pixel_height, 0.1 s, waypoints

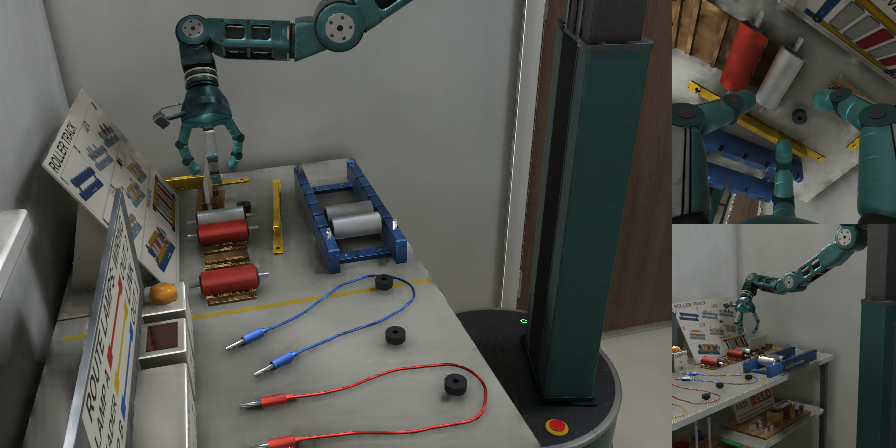R -255 475 1158, 0 100 0, -21 0 98, 61, tips 0 -39 153, 34 20 153, -33 19 152. Base. Camera 603, -2 46 89, 100 5 0

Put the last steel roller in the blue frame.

R217194073500500501499t500500500i499500500m501500499 B500500500
